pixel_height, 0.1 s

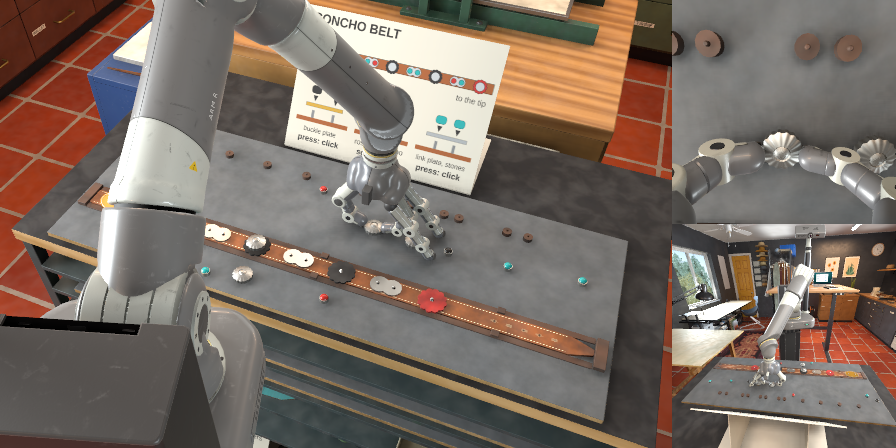R 81 938 883, 0 100 1, 92 0 -39, 27, tips 0 -28 158, 30 118 162, 0 22 160, -30 118 162. Base. Camera 958, 0 73 69, 100 -1 0

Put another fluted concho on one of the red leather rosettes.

R374225023500500500485t500504498i500492506m500493497r500492506 B500500500
